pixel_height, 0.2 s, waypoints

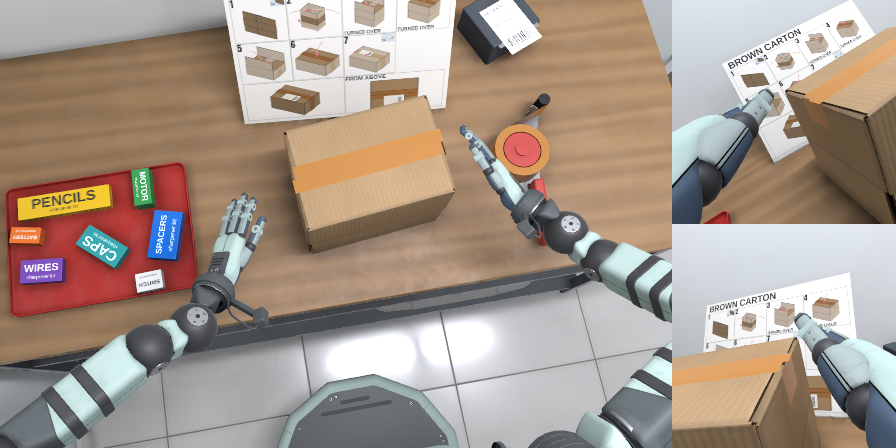R 214 1035 355, -92 38 6, -2 -19 98, 24, tips 46 88 62, 22 120 82, 4 129 86, -15 121 82. L -121 1033 231, 44 85 28, 10 26 -96, 25, tips 47 -87 62, 23 -120 82, 4 -129 86, -15 -122 82. Base. Camera 1222, 1 97 26, 100 -1 0

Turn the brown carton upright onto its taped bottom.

R452181178496504512501t501499500i500500500m500500500r500500500 L272242177506489470500t500500500i500500500m500501501r500501500 B500500500
